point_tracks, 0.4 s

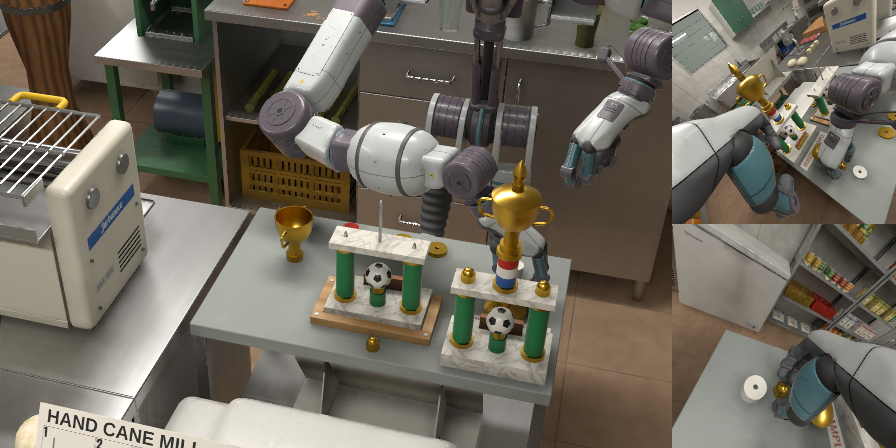R 358 111 1989, -2 81 59, 83 34 -44, 35, tips 21 30 153, 34 86 154, 9 86 154. L 457 -78 1804, 0 81 59, 72 -41 56, 29, tips 24 -24 133, 24 -92 135, 9 -54 93. Base. Camera 1273, 0 -81 -58
0: (522.1, 230.2, 1.918)
1: (501.9, 273.7, 2.001)
2: (527.1, 283.7, 1.976)
3: (0.021, 0.030, 0.153)
4: (0.034, 0.086, 0.154)
5: (0.009, 0.086, 0.154)
10: (597.3, 122.2, 1.734)
11: (595.0, 174.5, 1.818)
12: (579.1, 184.9, 1.790)
13: (0.024, -0.024, 0.133)
14: (0.024, -0.092, 0.135)
15: (0.009, -0.054, 0.093)
base: (0.000, 0.000, 0.000)

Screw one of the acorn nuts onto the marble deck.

0: (522.0, 230.6, 1.919)
1: (503.9, 274.9, 1.999)
2: (524.8, 283.2, 1.979)
3: (0.021, 0.035, 0.153)
4: (0.034, 0.081, 0.154)
5: (0.009, 0.082, 0.154)
10: (597.4, 122.4, 1.734)
11: (595.1, 174.7, 1.818)
12: (579.1, 185.2, 1.790)
13: (0.024, -0.023, 0.134)
15: (0.009, -0.055, 0.092)
